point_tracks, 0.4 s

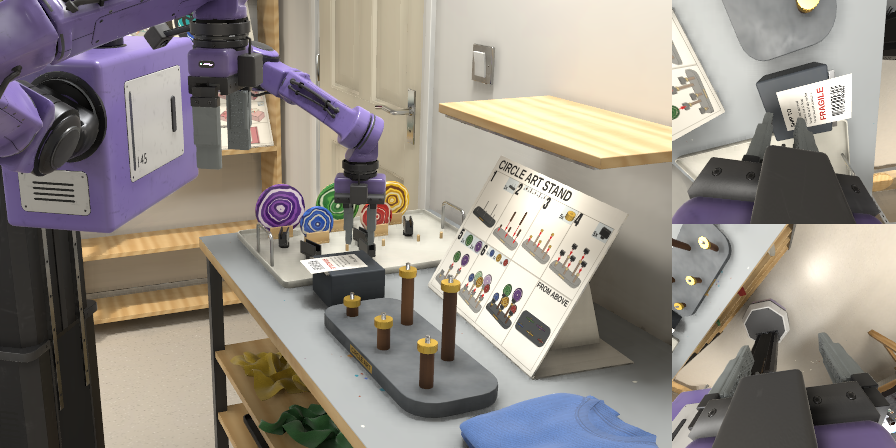R -135 -91 1070, 0 95 30, -23 29 -93, 94. L 47 25 1713, 0 96 29, -99 -3 10, 32. Base. Camera 665, 0 -95 -30
0: (220.2, 47.4, 1.033)
1: (239.5, 138.1, 1.123)
2: (206.8, 158.3, 1.017)
10: (359.4, 175.9, 1.678)
11: (345.7, 235.6, 1.716)
12: (372.3, 236.4, 1.710)
base: (0.000, 0.000, 0.000)

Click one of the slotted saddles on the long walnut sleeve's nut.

0: (220.2, 47.5, 1.033)
1: (239.6, 138.2, 1.122)
2: (206.9, 158.4, 1.017)
10: (363.9, 164.4, 1.810)
11: (351.4, 221.1, 1.841)
12: (375.5, 219.5, 1.851)
